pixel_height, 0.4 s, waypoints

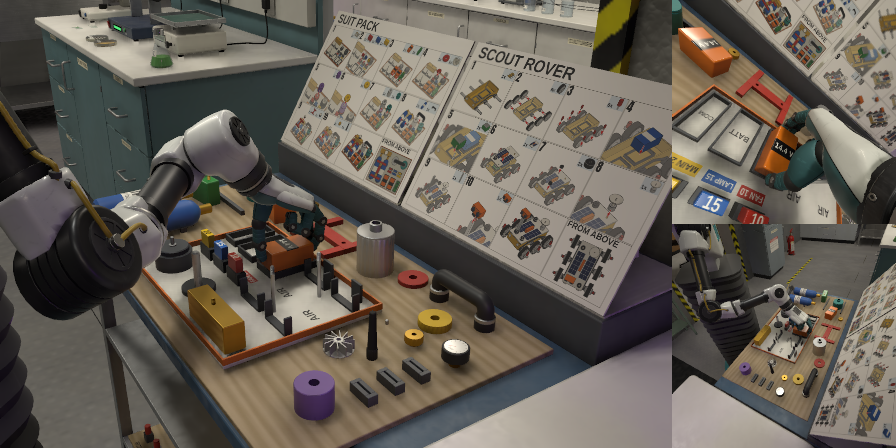R -79 501 1009, 1 100 -1, 84 0 54, 71, tips 15 5 125, 23 90 126, 6 90 126, -10 43 56, -22 42 51. Base. Camera 535, 0 42 91, 100 0 0

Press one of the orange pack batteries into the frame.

R285244038500500500519t500490500i500508500m500508500r500498504l500499503 B500500500
